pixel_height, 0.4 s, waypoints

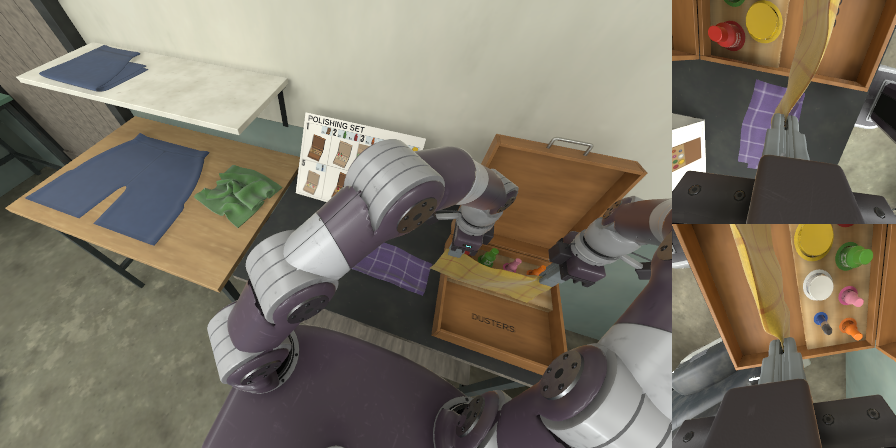R 488 576 267, -1 100 0, 35 0 94, 3. L 294 576 342, 9 100 5, -35 8 -93, 2. Base. Head 21 54. Camera 796, 0 81 59, 100 0 0

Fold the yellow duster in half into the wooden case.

R583288219502500497502 L486258219504500489498 B500500500
